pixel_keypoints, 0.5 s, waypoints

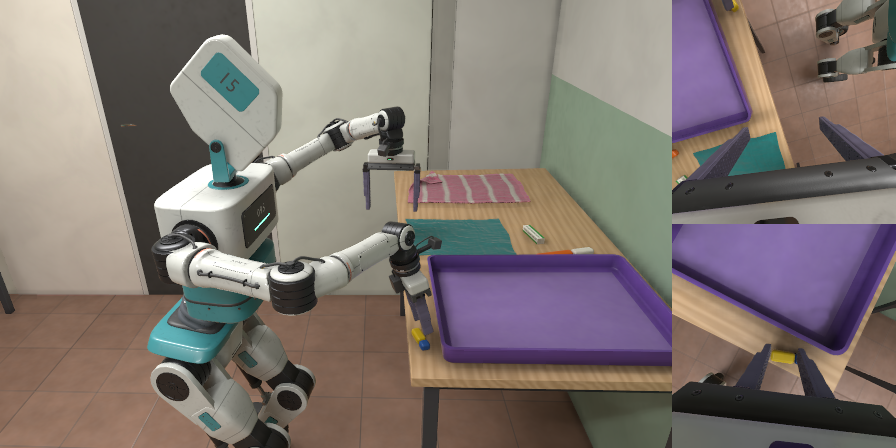R 215 243 1246, 30 83 47, 25 40 -88, 48. L 165 -54 1488, 5 90 43, -97 -5 22, 128. Base. Camera 813, -5 -90 -43

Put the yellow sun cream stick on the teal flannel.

R569584482569622502593661467 L554414500
